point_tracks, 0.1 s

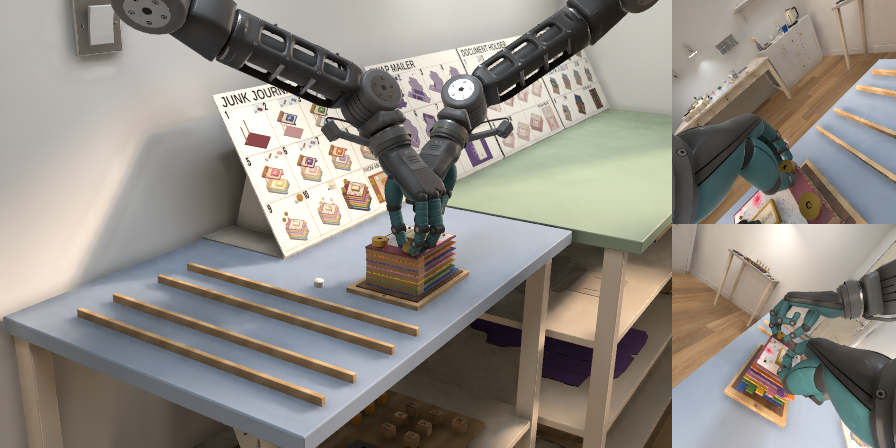R 154 -3 1335, -9 98 19, -58 10 -81, 0, tips 33 78 95, 29 110 121, 5 40 64, -10 38 59. L 109 27 1204, 0 95 31, -66 -23 71, 16, tips 14 -32 124, 24 -63 125, 6 -63 126, -10 -42 56. Base. Camera 496, 0 -95 -32
0: (437.1, 148.1, 1.313)
1: (432.1, 220.7, 1.343)
2: (426.1, 222.0, 1.327)
3: (0.033, 0.078, 0.095)
4: (0.029, 0.110, 0.121)
5: (0.005, 0.040, 0.064)
6: (-0.010, 0.038, 0.059)
10: (411.7, 161.6, 1.167)
11: (400.4, 238.1, 1.217)
12: (418.1, 244.2, 1.191)
13: (0.014, -0.032, 0.124)
14: (0.024, -0.063, 0.125)
15: (0.006, -0.063, 0.126)
16: (-0.010, -0.042, 0.056)
base: (0.000, 0.000, 0.000)

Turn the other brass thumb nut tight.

0: (437.6, 150.4, 1.313)
1: (433.0, 222.7, 1.345)
2: (427.1, 224.2, 1.329)
4: (0.028, 0.103, 0.123)
6: (-0.010, 0.037, 0.059)
10: (412.8, 161.9, 1.166)
11: (404.2, 239.6, 1.211)
12: (416.3, 243.2, 1.195)
13: (0.014, -0.031, 0.125)
15: (0.005, -0.063, 0.126)
16: (-0.010, -0.043, 0.056)
